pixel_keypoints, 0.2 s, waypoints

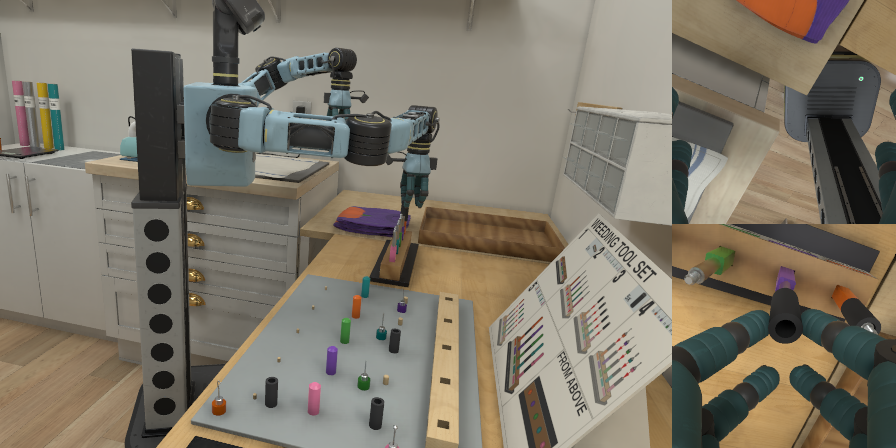R 207 -60 1283, -6 95 30, -7 -30 95, 13, tips 18 -14 131, 19 16 131, -19 11 130, -19 -11 130. L 4 -285 1493, -7 95 29, 21 30 -93, 112, tips 19 66 131, 19 -66 131, -19 -66 131, -19 66 131. Base. Camera 466, 6 -95 -29

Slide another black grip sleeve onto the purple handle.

R579411505575477510573474500t500503499i500496499m500500499r500501500 B500500500
